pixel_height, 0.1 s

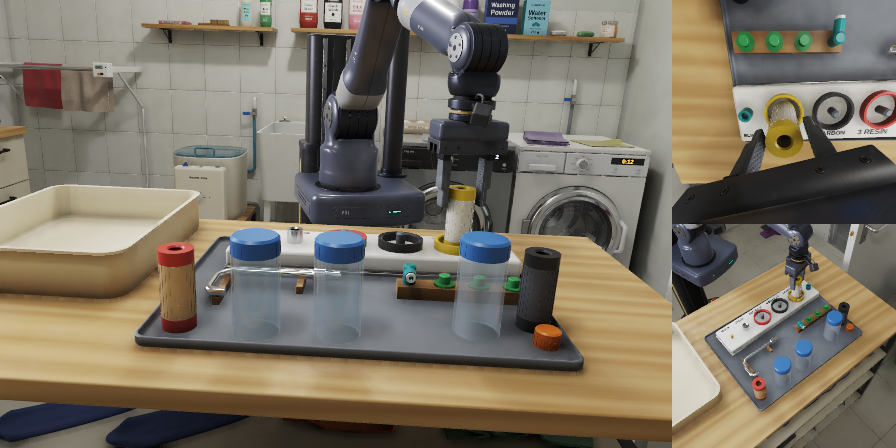R 203 196 839, -1 100 1, -97 0 -23, 53. Camera 318, 1 28 96, 100 -3 0

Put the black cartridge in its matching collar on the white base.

R462186140
